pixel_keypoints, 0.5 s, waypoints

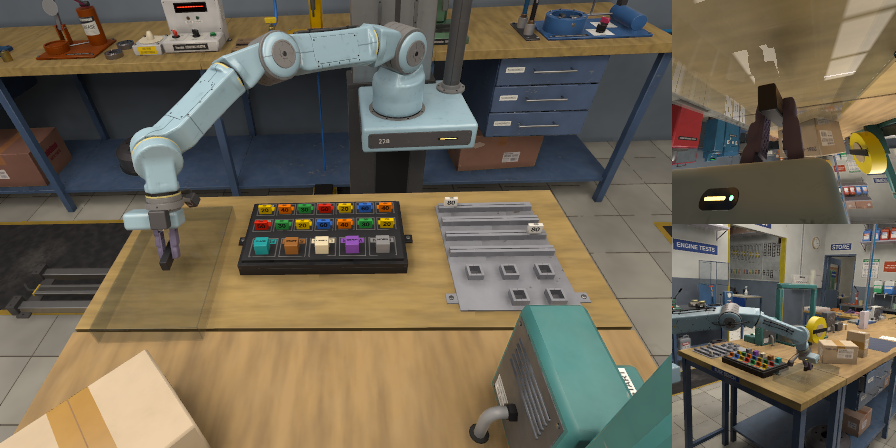R -326 56 820, 4 96 28, 100 -4 -2, 15. Base. Camera 1485, -5 -75 -66

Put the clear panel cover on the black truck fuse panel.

R327406447335499453346497457 B500500500
